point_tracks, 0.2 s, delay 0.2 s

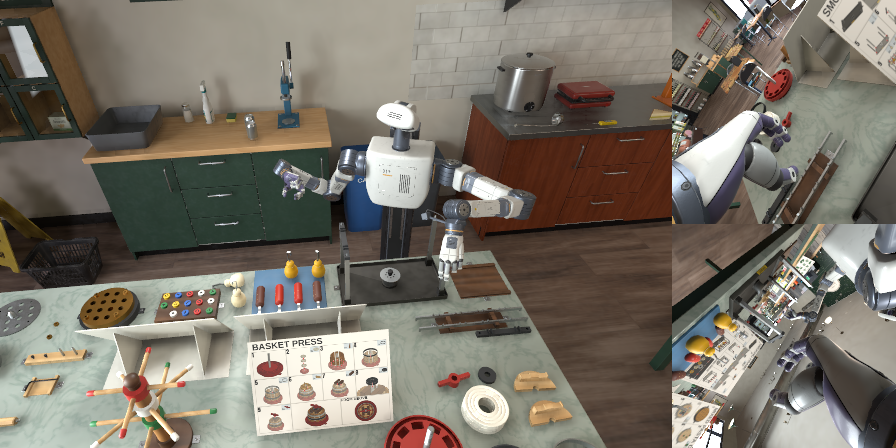R -205 -129 1846, -22 61 -76, 98 13 -18, 36, tips 15 21 124, 24 72 125, 6 72 125, -10 40 66, -21 39 59. L 384 167 1427, 11 82 57, 34 -57 75, 38, tips 15 -21 124, 24 -73 125, 7 -74 125, -10 -40 66, -21 -39 59. Base. Camera 1274, -3 -78 -62
0: (297.4, 180.3, 1.937)
1: (283.8, 193.7, 1.851)
2: (295.6, 195.2, 1.841)
3: (0.015, 0.021, 0.124)
4: (0.024, 0.072, 0.125)
5: (0.006, 0.072, 0.125)
6: (-0.010, 0.040, 0.066)
7: (-0.021, 0.039, 0.059)
10: (446.3, 243.9, 1.359)
11: (445.7, 265.5, 1.449)
12: (443.5, 276.3, 1.405)
13: (0.015, -0.021, 0.124)
14: (0.024, -0.073, 0.125)
15: (0.007, -0.074, 0.125)
16: (-0.010, -0.040, 0.066)
17: (-0.021, -0.039, 0.059)
base: (0.000, 0.000, 0.000)

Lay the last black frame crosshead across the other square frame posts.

0: (297.4, 180.3, 1.937)
1: (283.8, 193.7, 1.851)
2: (295.6, 195.1, 1.841)
3: (0.015, 0.022, 0.124)
5: (0.006, 0.073, 0.125)
7: (-0.021, 0.039, 0.060)
10: (471.9, 263.5, 1.361)
11: (467.6, 283.2, 1.453)
12: (469.2, 295.1, 1.408)
17: (-0.021, -0.038, 0.059)
